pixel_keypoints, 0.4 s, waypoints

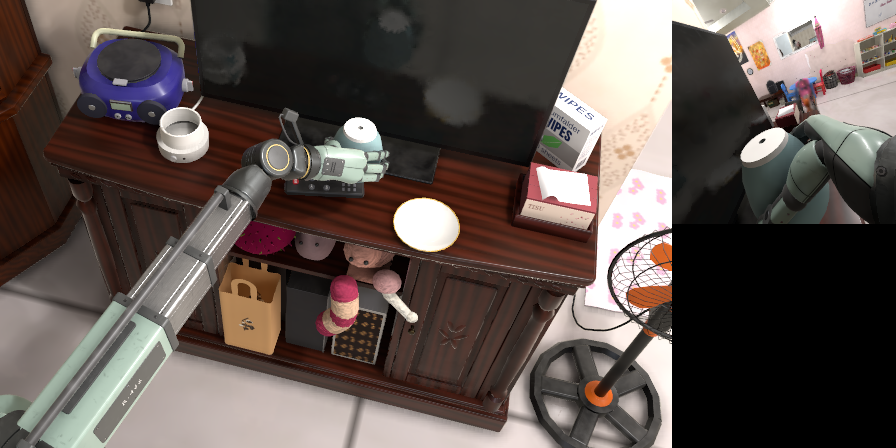R 46 -144 1476, 30 -27 92, 93 31 -21, 96, tips 16 -14 122, 22 98 126, 4 96 126, -12 97 122. Camera 2069, 6 -60 -80

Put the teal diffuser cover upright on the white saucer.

R567470518563437516609464514t495510501i499490501m501488500r501492501
